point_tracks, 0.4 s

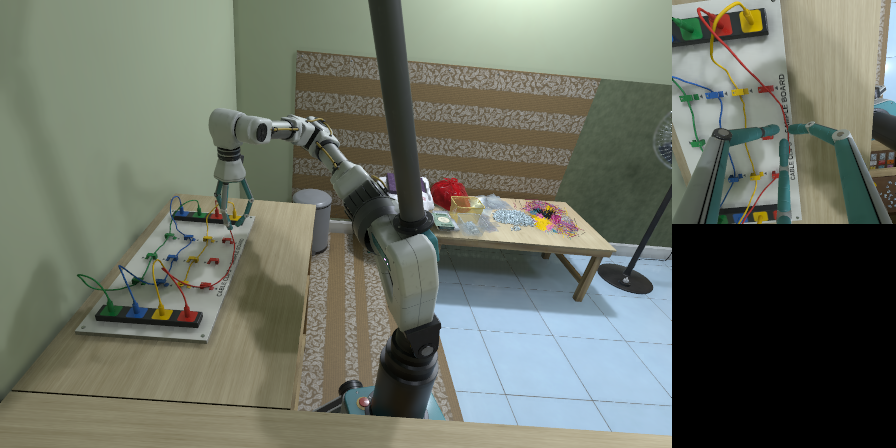R -301 -1 1184, -9 87 49, 79 36 -49, 16, tips 0 -15 199, 12 7 199, -12 7 200. Base. Camera 732, 8 -87 -49
0: (229.5, 185.0, 1.125)
1: (227.1, 220.6, 1.193)
2: (235.3, 225.0, 1.175)
3: (0.000, -0.015, 0.199)
4: (0.012, 0.007, 0.199)
5: (-0.012, 0.007, 0.200)
base: (0.000, 0.000, 0.000)

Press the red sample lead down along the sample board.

0: (234.3, 185.2, 1.124)
1: (233.4, 220.0, 1.196)
2: (238.1, 225.7, 1.171)
3: (0.000, -0.014, 0.200)
4: (0.013, 0.007, 0.199)
5: (-0.013, 0.007, 0.200)
